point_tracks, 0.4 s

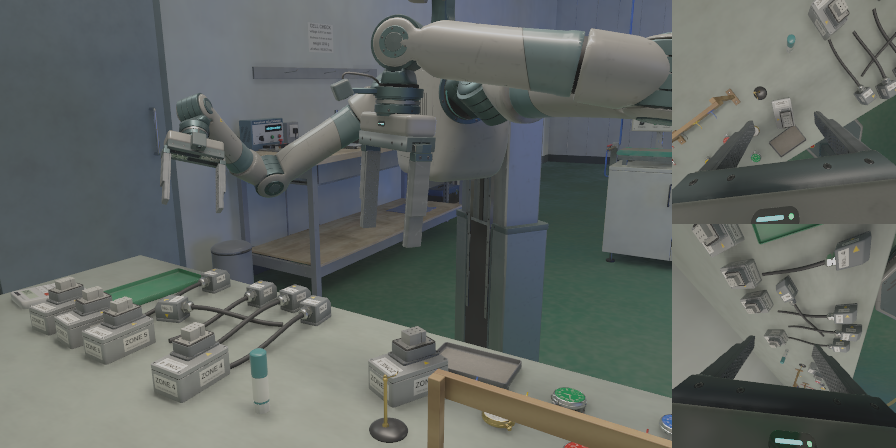R -311 -48 1183, 11 87 -48, 87 15 47, 107. L 78 7 799, -5 97 22, -44 -22 87, 111. Camera 468, -3 -97 -24
0: (193.1, 156.3, 1.241)
1: (162.7, 195.9, 1.153)
2: (220.5, 205.6, 1.213)
10: (393.6, 145.5, 0.773)
11: (365.9, 218.2, 0.856)
12: (413.1, 238.0, 0.742)

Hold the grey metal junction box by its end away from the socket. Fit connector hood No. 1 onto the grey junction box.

0: (186.0, 168.0, 1.194)
1: (162.6, 218.3, 1.129)
2: (209.8, 223.5, 1.204)
10: (381.0, 179.6, 0.773)
11: (363.2, 249.3, 0.855)
12: (406.5, 270.8, 0.752)
